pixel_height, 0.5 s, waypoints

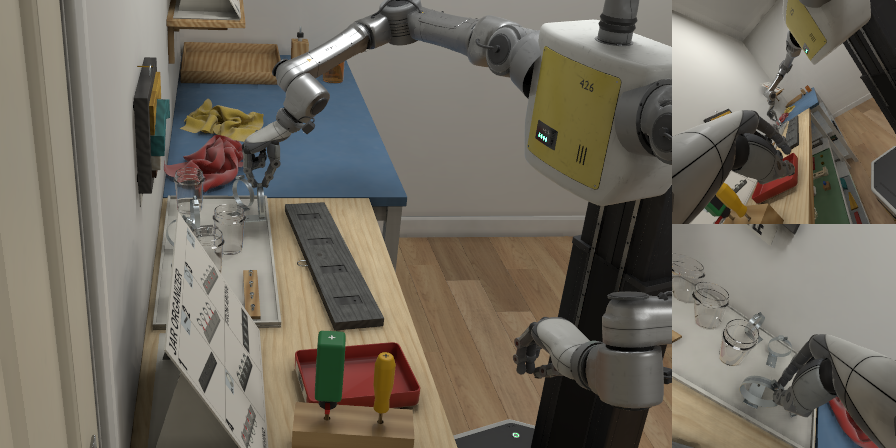R -128 842 1837, 1 100 -2, -100 1 -10, 0, tips 17 41 134, 18 64 135, 7 49 68, -11 47 60. L 354 774 1062, -18 88 44, 33 47 -82, 3, tips 18 -47 135, 25 -77 136, 7 -55 136, -11 -55 131. Camera 968, 3 46 89, 100 -6 0

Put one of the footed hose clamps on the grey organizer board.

R265178137485533487500t504527488i504472487m500500500r500500500 L538367193500500500497t500501500i500512500m500501500r500500500
